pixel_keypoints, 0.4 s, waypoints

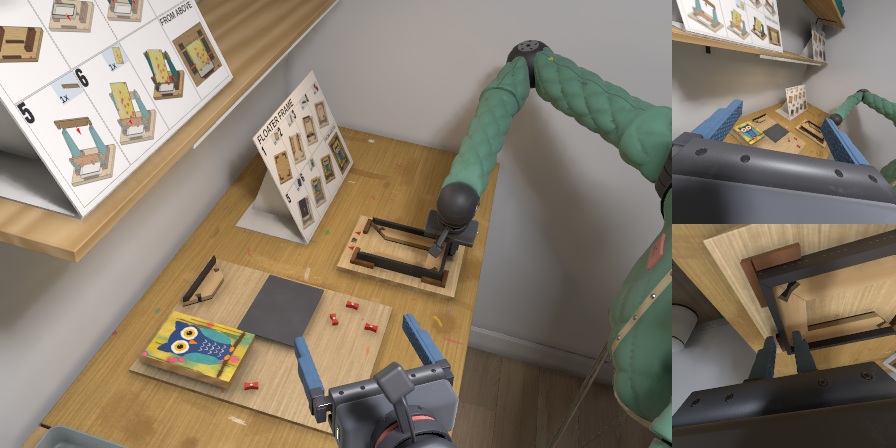R 261 55 1535, 4 47 88, -95 -25 18, 24. L 23 121 680, -31 -54 78, 95 -16 26, 110. Base. Camera 1008, 10 -80 -60

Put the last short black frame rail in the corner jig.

R583475479592525475565516477 L565805500577652500461690500 B500500500
